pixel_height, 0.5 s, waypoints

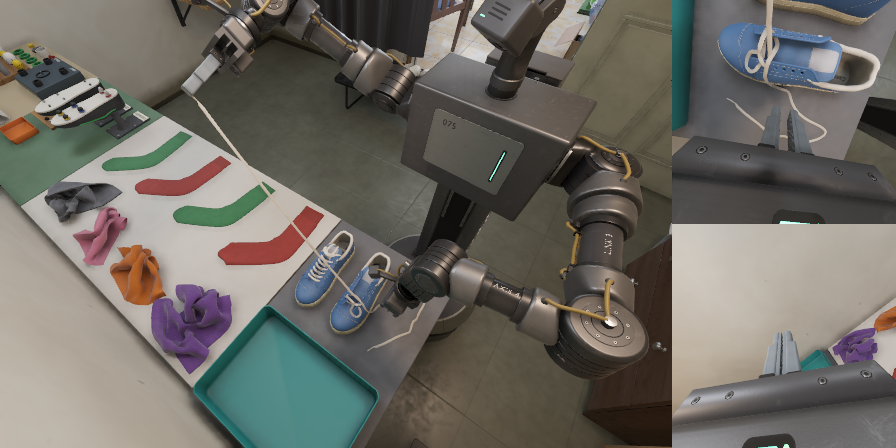R -258 296 489, -56 26 -79, -57 56 60, 1. L 107 801 300, -21 97 15, 59 0 81, 12. Base. Camera 920, -4 83 56, 100 4 0

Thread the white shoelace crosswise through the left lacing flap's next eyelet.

R180073644500500500499 L388299118500500500500 B500500500
